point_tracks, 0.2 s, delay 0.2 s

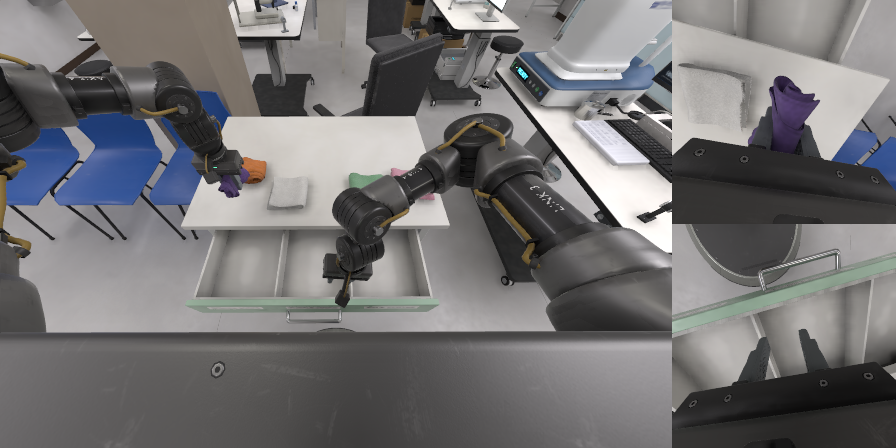R 10 151 613, -17 50 85, -98 -10 -14, 41. L -309 -117 676, 0 47 88, -100 1 0, 24. Base. Camera 1434, 0 -53 -85
0: (348.3, 262.9, 0.511)
1: (349.3, 278.9, 0.617)
2: (327.5, 277.5, 0.609)
10: (213.4, 155.1, 0.569)
11: (225.3, 184.4, 0.675)
12: (239.8, 184.2, 0.676)
base: (0.000, 0.000, 0.000)

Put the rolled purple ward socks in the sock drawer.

0: (348.3, 230.1, 0.538)
1: (354.2, 249.1, 0.644)
2: (333.1, 249.4, 0.640)
10: (215.3, 162.8, 0.559)
11: (227.2, 191.9, 0.663)
12: (240.8, 191.9, 0.664)
